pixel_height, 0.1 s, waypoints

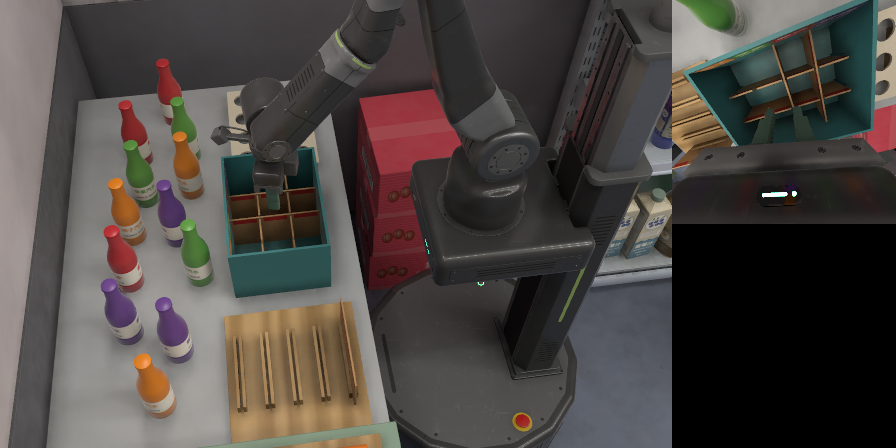R -116 1087 895, 0 100 0, 10 0 99, 26. Base. Camera 1238, 0 79 61, 100 0 0

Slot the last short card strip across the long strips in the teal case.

R286200188499535500500 B500500500
